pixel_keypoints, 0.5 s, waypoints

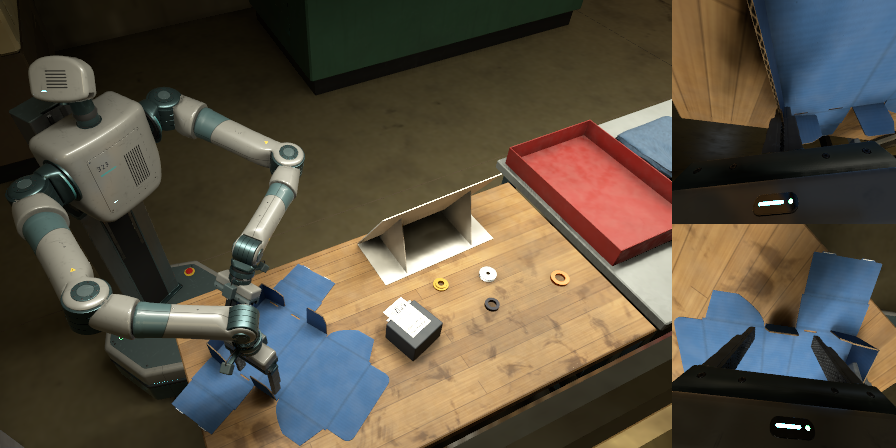R -201 396 1342, 2 67 74, -83 -40 39, 106. L -317 307 1491, -30 91 30, 83 40 -39, 3. Base. Camera 1348, -3 -67 -74

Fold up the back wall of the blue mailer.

R412698525437749525403714522 L400603500392659501388655499 B500500500
